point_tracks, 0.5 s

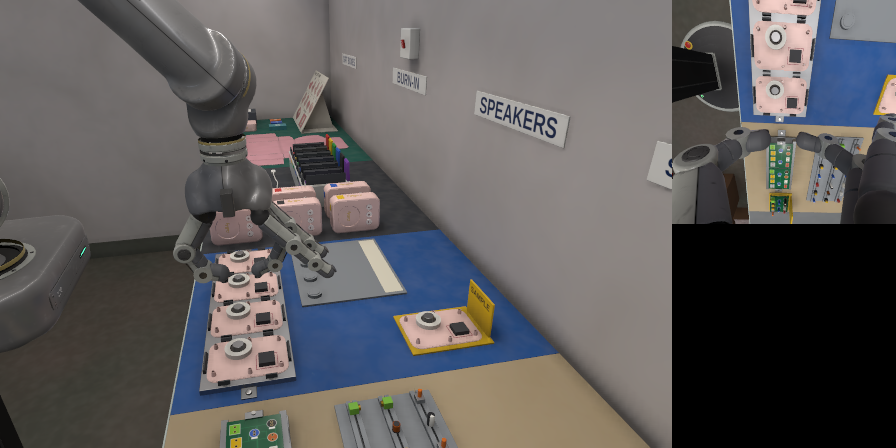R -138 76 647, 4 91 41, 98 -11 16, 30, tips 0 -28 158, 30 122 159, 0 25 160, -30 122 159. Base. Camera 1307, -2 -91 -41
0: (229.5, 198.1, 0.597)
1: (223.0, 277.1, 0.643)
2: (257.8, 272.7, 0.651)
3: (0.000, -0.028, 0.158)
4: (0.030, 0.122, 0.159)
5: (0.000, 0.025, 0.160)
6: (-0.030, 0.122, 0.159)
base: (0.000, 0.000, 0.000)

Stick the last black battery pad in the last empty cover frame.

0: (225.5, 192.2, 0.594)
1: (217.9, 272.0, 0.639)
2: (252.9, 268.2, 0.647)
3: (0.000, -0.028, 0.157)
4: (0.030, 0.126, 0.156)
6: (-0.030, 0.125, 0.156)
